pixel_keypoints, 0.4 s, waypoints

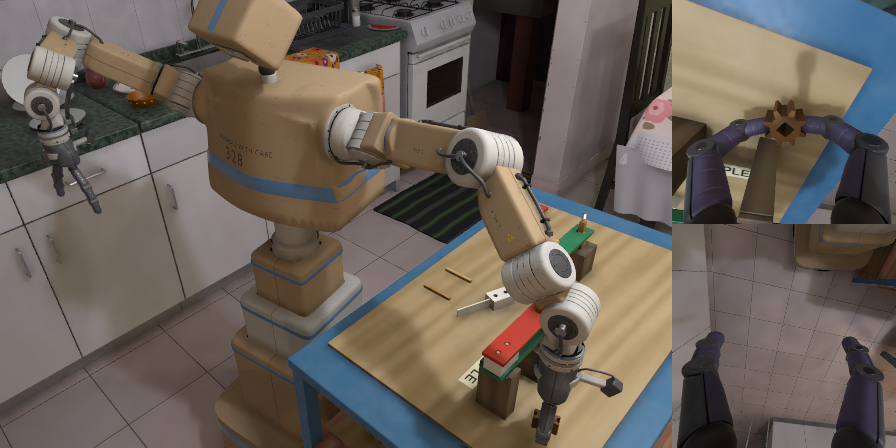R -590 -57 1275, 6 83 55, 80 28 -52, 126, tips 0 -74 146, 0 74 147. L 337 320 898, 6 84 54, -44 51 -74, 28, tips 0 24 130, 0 -21 131. Base. Camera 1630, -6 -84 -55

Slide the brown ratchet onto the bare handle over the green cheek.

R226391500 L718553489711654492705633485t500490495i500516492 B500500500
